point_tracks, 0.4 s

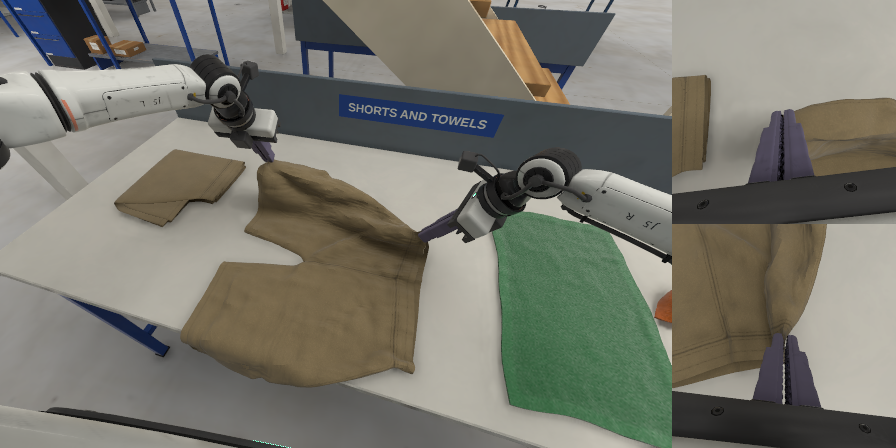R 202 22 605, -37 36 85, 61 -60 52, 4. L -171 -172 688, 8 21 97, 98 14 -11, 3. Base. Head 9 49. Camera 1366, 0 -66 -75
0: (469.0, 211.4, 0.503)
1: (423.8, 236.4, 0.599)
2: (428.4, 229.8, 0.611)
10: (248.4, 128.8, 0.572)
11: (271.4, 155.4, 0.687)
12: (262.8, 154.5, 0.690)
base: (0.000, 0.000, 0.000)
head: (0.151, 0.851)

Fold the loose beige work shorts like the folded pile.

0: (469.4, 211.6, 0.501)
1: (424.1, 236.4, 0.598)
2: (428.6, 230.1, 0.609)
10: (248.0, 128.7, 0.570)
11: (271.0, 155.3, 0.685)
12: (262.6, 154.3, 0.688)
base: (-0.105, -0.001, 0.017)
